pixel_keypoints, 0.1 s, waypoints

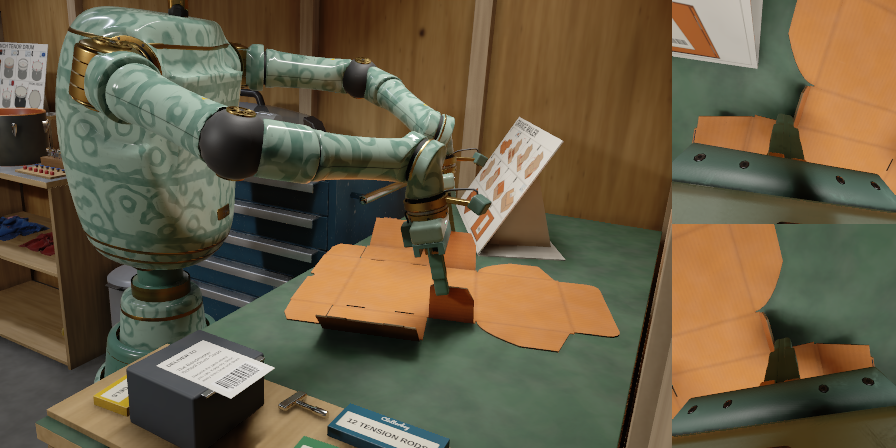R 170 101 964, 21 95 25, -26 30 -92, 0. L 242 9 1273, 19 96 20, -17 23 -96, 0. Base. Camera 450, 3 -96 -29

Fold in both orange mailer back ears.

R594488527606586528605593528 L603433482612518481612514481 B500500500
